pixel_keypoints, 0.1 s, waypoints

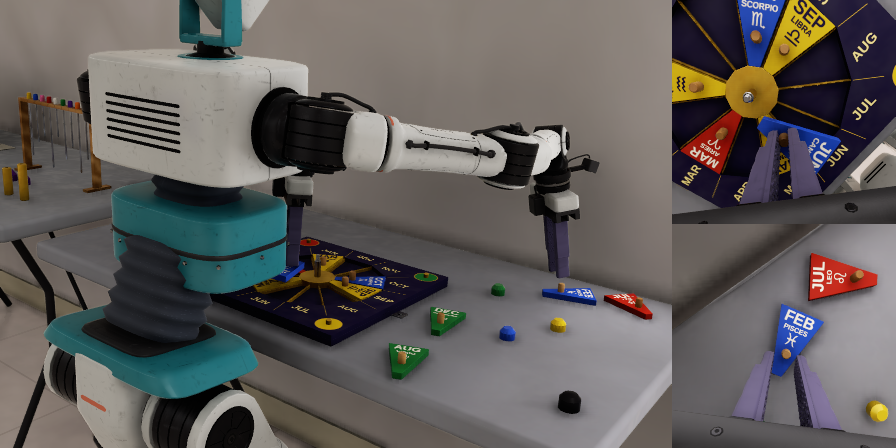R 443 88 1532, 16 94 31, 13 29 -95, 26. L -85 65 1486, -8 97 24, 14 25 -96, 12. Base. Camera 573, 4 -96 -29

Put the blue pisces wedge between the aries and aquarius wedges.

R720484501719563501729575501 L461471494457563497456559490 B500500500
